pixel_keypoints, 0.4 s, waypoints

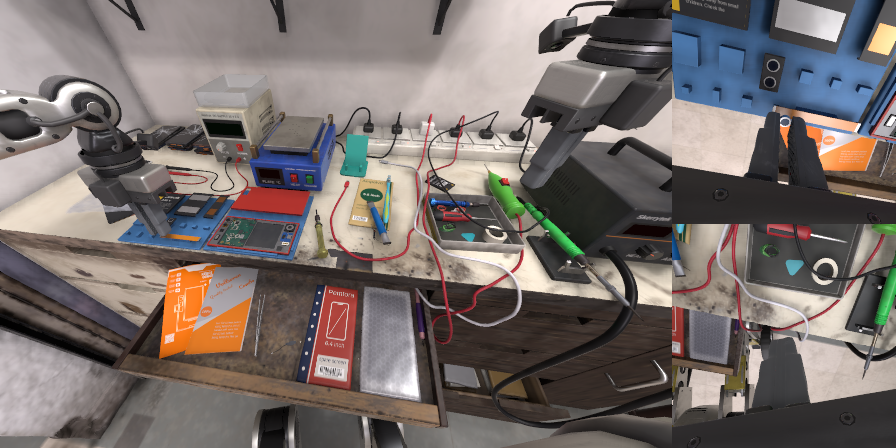R 257 -61 288, 0 71 71, 95 -22 22, 0. L -334 7 422, -2 78 62, 99 10 -10, 9. Base. Head -8 45. Camera 431, 0 -71 -71

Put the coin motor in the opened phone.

R780259499690430498704425501 L371422459401515462389513462 B500500500
